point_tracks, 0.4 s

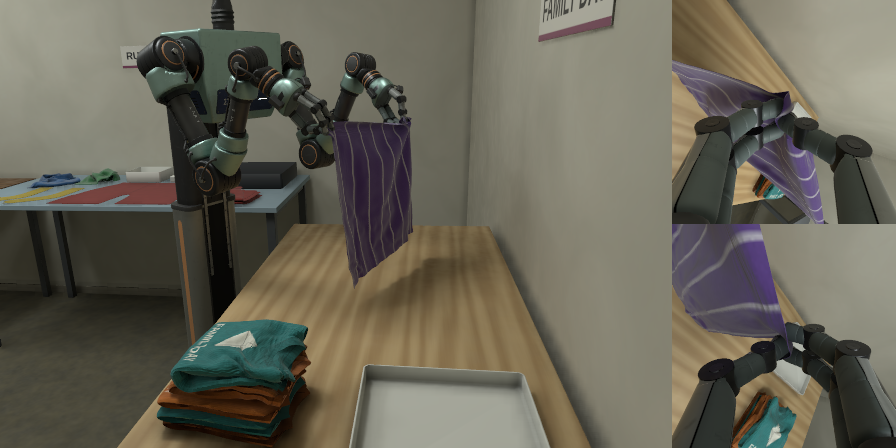R -24 -211 1170, 75 66 -8, 38 -52 -77, 0, tips 0 -3 142, 12 5 144, -12 5 144. L 186 -287 1449, 49 77 -41, 29 -59 -76, 0, tips 0 3 141, 12 -7 144, -12 -7 144. Base. Camera 565, -3 -96 -28
0: (284.5, 94.2, 1.179)
1: (322.8, 131.5, 1.178)
2: (326.0, 125.6, 1.162)
3: (0.000, -0.003, 0.142)
4: (0.012, 0.005, 0.144)
5: (-0.012, 0.005, 0.144)
10: (379.7, 90.2, 1.499)
11: (403.7, 116.3, 1.442)
12: (400.9, 121.7, 1.457)
13: (0.000, 0.003, 0.141)
14: (0.012, -0.007, 0.144)
15: (-0.012, -0.007, 0.144)
base: (0.000, 0.000, 0.000)

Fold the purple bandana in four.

0: (277.8, 99.4, 1.194)
1: (314.6, 137.6, 1.196)
2: (318.0, 132.1, 1.181)
3: (0.000, 0.014, 0.132)
4: (0.012, -0.008, 0.138)
5: (-0.012, -0.009, 0.138)
10: (373.9, 102.8, 1.522)
11: (396.2, 130.4, 1.466)
12: (393.5, 135.3, 1.482)
13: (0.000, -0.011, 0.133)
14: (0.012, 0.006, 0.138)
15: (-0.012, 0.007, 0.137)
